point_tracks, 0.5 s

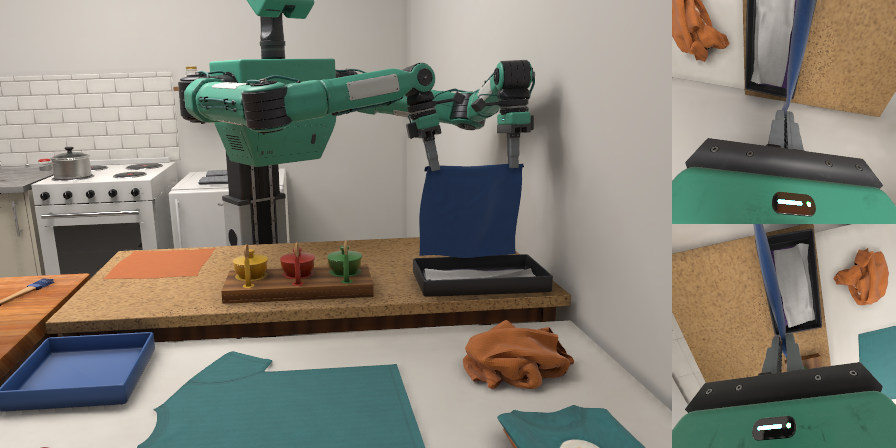R 239 -142 1419, 23 96 15, 2 15 -99, 8. L 433 -149 1426, 5 99 16, -2 -16 99, 2. Base. Camera 503, -3 -97 -25
0: (422.9, 115.8, 1.401)
1: (432.2, 164.2, 1.433)
2: (434.3, 164.8, 1.405)
10: (512.3, 112.1, 1.407)
11: (510.8, 161.8, 1.437)
12: (513.7, 162.3, 1.415)
base: (0.000, 0.000, 0.000)

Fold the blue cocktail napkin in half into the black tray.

0: (422.8, 115.8, 1.402)
1: (432.2, 164.2, 1.432)
2: (434.2, 164.7, 1.407)
10: (512.2, 112.0, 1.406)
11: (510.7, 161.6, 1.436)
12: (513.6, 162.1, 1.415)
